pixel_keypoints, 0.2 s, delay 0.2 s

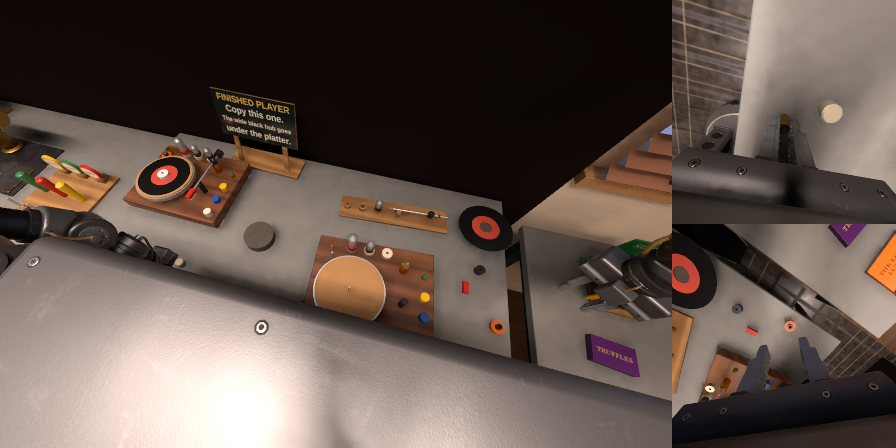R 490 146 494, -1 49 87, 50 75 -42, 39. L -486 167 738, 0 49 87, 24 -84 48, 12. Base. Camera 753, 0 -49 -87

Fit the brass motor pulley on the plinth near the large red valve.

R803579499 L314555478343572478339582485 B500500500
